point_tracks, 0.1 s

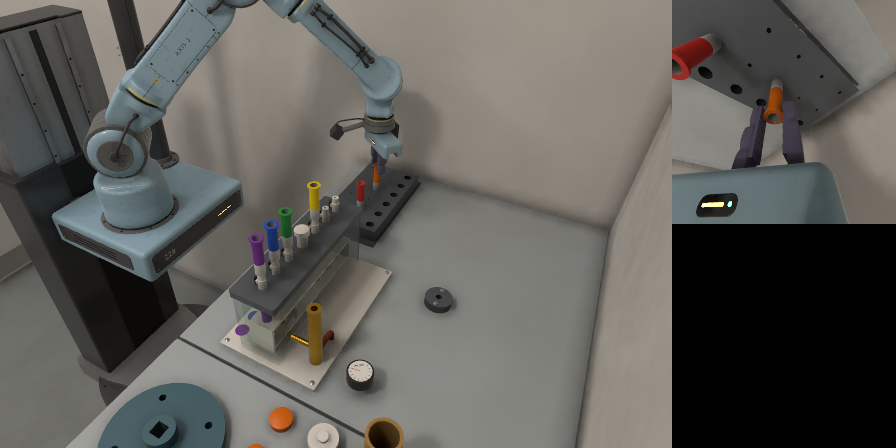R 91 -138 1066, 0 79 62, -36 -58 73, 20. Camera 1464, 0 -79 -62
0: (378.3, 113.0, 0.992)
1: (378.8, 166.4, 1.051)
2: (371.5, 158.0, 1.080)

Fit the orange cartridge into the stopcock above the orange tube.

0: (378.3, 106.4, 0.982)
1: (378.3, 160.2, 1.043)
2: (371.9, 153.0, 1.068)
